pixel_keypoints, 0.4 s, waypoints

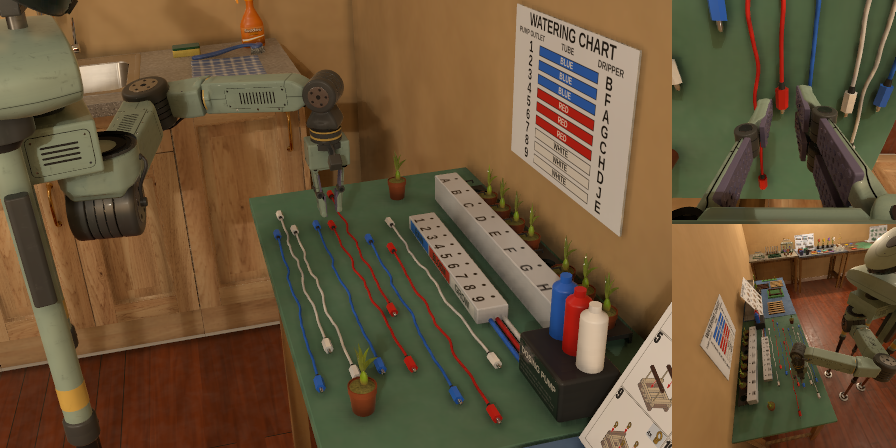R -12 -42 1598, 5 87 49, -97 16 -18, 22. Base. Camera 720, -6 -90 -44

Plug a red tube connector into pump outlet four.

R493423510506498508486503509
